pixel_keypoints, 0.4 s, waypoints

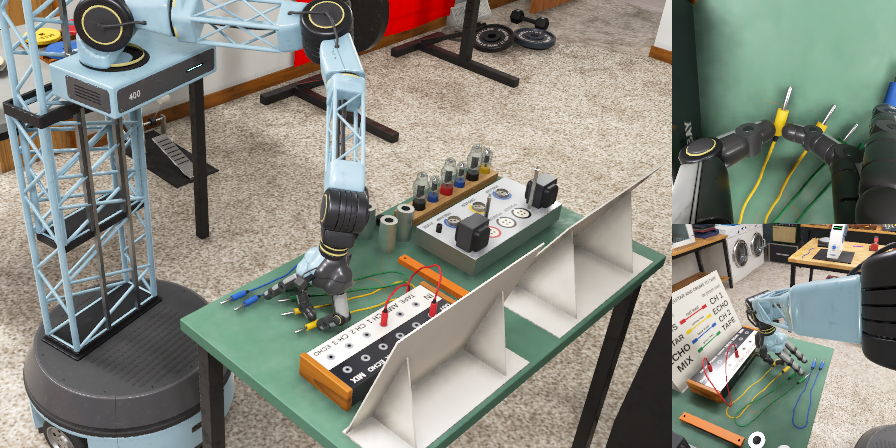R -46 201 1795, -22 82 53, -73 -50 46, 7, tips 0 -22 168, 30 111 168, 0 7 167, -30 113 166. Base. Camera 1184, 5 -83 -55

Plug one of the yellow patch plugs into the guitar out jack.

R487577506487656499466633510t500479497i500513489m500515494r500511491
